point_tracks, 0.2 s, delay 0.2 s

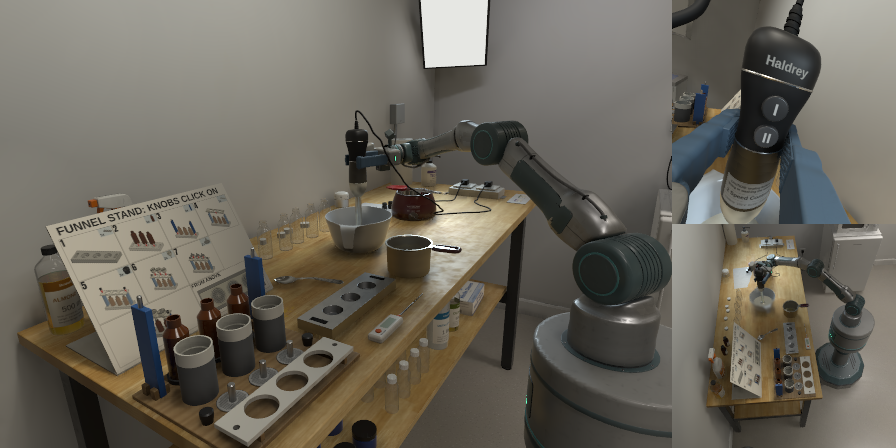R 43 -196 1354, -90 16 -40, -43 -26 87, 50. Base. Camera 484, -4 -96 -29
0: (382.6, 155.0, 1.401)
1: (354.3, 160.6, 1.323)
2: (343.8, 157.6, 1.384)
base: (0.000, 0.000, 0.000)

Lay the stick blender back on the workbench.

0: (382.8, 142.6, 1.390)
1: (353.5, 147.3, 1.316)
2: (344.4, 145.2, 1.369)
